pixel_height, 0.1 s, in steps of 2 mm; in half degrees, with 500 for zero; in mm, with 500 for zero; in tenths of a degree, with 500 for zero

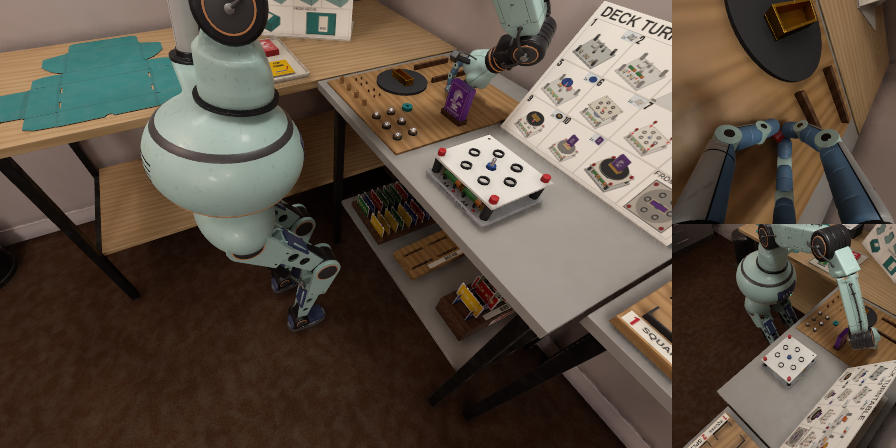R 340 450 898, -33 70 63, 59 -37 72, 8, tips 0 -15 146, 5 3 145, -14 9 146. Base. Camera 1278, 1 77 64, 100 -2 0

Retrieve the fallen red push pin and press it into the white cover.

R452082416500500500492t500504498i495498497m506496497 B500500500
